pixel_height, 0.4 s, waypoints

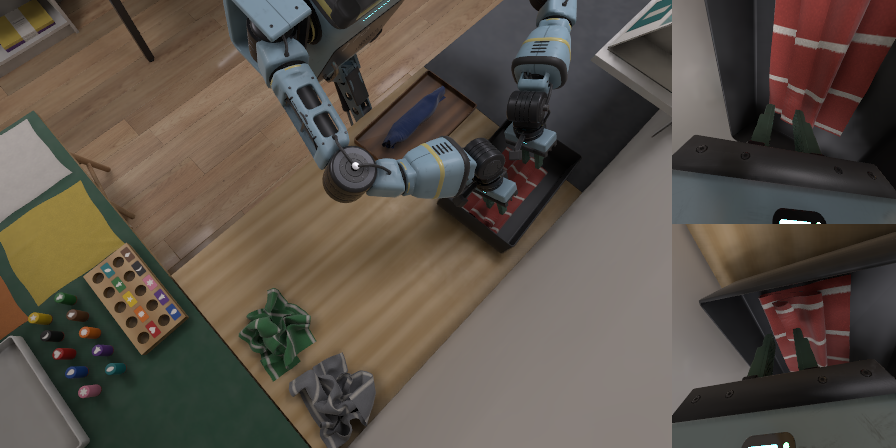R 416 948 377, 45 87 -20, -61 46 65, 27. L 531 948 509, 44 87 -21, -61 46 65, 26. Base. Camera 1004, 0 94 33, 100 0 0

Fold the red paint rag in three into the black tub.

R487195078483454520500 L525147079484454520500 B500500500
